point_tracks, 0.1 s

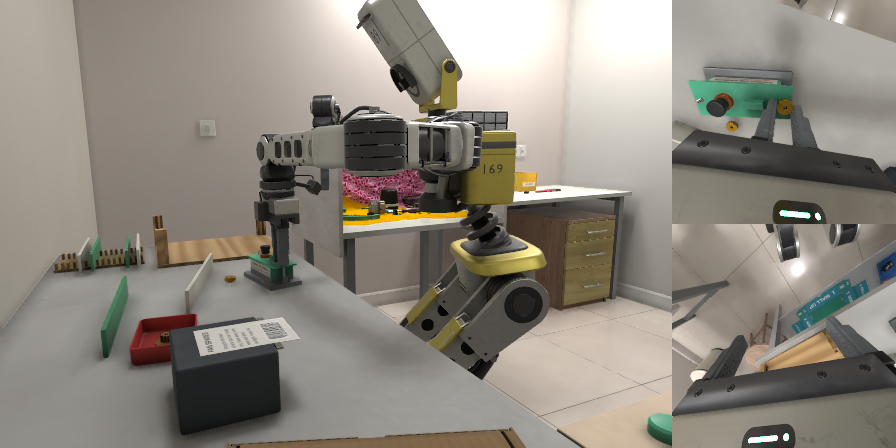R -30 -111 1295, 2 99 17, 0 17 -99, 110. L -109 66 922, 2 98 17, 40 15 -90, 21. Base. Camera 1022, -2 -99 -17
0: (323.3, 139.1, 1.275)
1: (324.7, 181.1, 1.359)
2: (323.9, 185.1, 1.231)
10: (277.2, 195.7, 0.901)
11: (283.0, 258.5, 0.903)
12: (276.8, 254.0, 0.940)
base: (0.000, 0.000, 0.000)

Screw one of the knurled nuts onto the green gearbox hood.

0: (323.2, 139.0, 1.275)
1: (324.6, 181.1, 1.359)
2: (323.8, 185.0, 1.231)
10: (277.2, 195.7, 0.901)
11: (286.2, 258.7, 0.900)
12: (273.7, 254.0, 0.942)
